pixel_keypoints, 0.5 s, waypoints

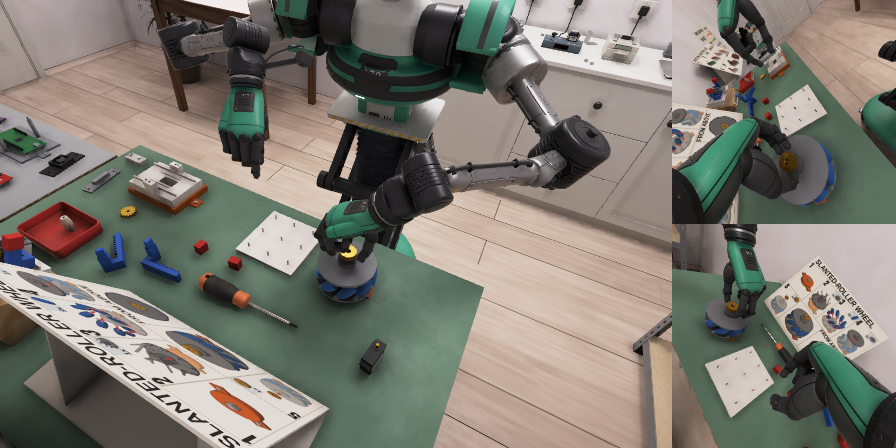R -148 -112 713, -4 73 69, 0 69 -73, 16, tips 15 25 125, 15 68 126, 6 44 74, -10 41 66, -21 39 59. L 20 47 663, -4 72 69, 92 29 -25, 36, tips 15 -21 125, 24 -72 126, 6 -72 125, -10 -40 64, -22 -40 56. Base. Camera 1408, 4 -72 -69

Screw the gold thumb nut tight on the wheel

R414322500423404497420417502t500500500i500500500m500500500r500500499l500500499 L516461501524528532496548471t500500500i500499499m500500500r500500502l501501504 B500500500
